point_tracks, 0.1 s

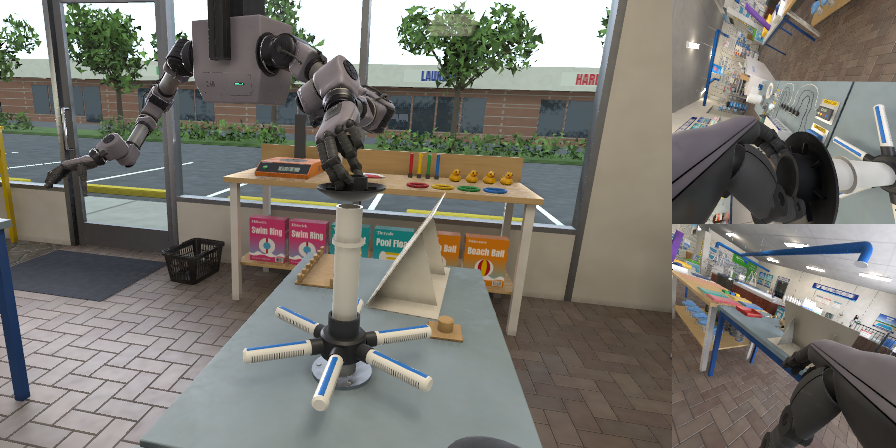R -944 -122 1493, -21 97 -10, -93 -23 -30, 96, tips 15 -12 123, 26 105 124, 5 106 125, -16 106 122, -40 102 103. L 26 -83 760, 42 91 0, 45 -20 87, 51, tips 15 -11 125, 23 -77 126, 5 -75 125, -12 -43 56, -28 -40 50. Base. Camera 497, 4 -97 -25
0: (75.4, 155.4, 1.505)
1: (84.2, 192.3, 1.511)
2: (47.3, 183.8, 1.476)
3: (0.015, -0.012, 0.123)
4: (0.026, 0.105, 0.124)
5: (0.005, 0.106, 0.125)
6: (-0.016, 0.106, 0.122)
7: (-0.040, 0.102, 0.103)
10: (321.5, 115.6, 0.760)
11: (357.4, 174.7, 0.791)
12: (340.8, 178.9, 0.729)
13: (0.015, -0.011, 0.125)
14: (0.023, -0.077, 0.126)
15: (0.005, -0.075, 0.125)
16: (-0.012, -0.043, 0.056)
17: (-0.028, -0.040, 0.050)
base: (0.000, 0.000, 0.000)

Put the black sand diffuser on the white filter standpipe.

0: (75.4, 155.4, 1.505)
1: (84.2, 192.3, 1.510)
2: (47.4, 183.8, 1.476)
10: (322.1, 115.9, 0.760)
11: (355.9, 175.7, 0.784)
12: (342.7, 179.1, 0.735)
13: (0.018, -0.044, 0.118)
14: (0.022, -0.060, 0.122)
15: (0.005, -0.059, 0.120)
17: (-0.027, -0.039, 0.051)
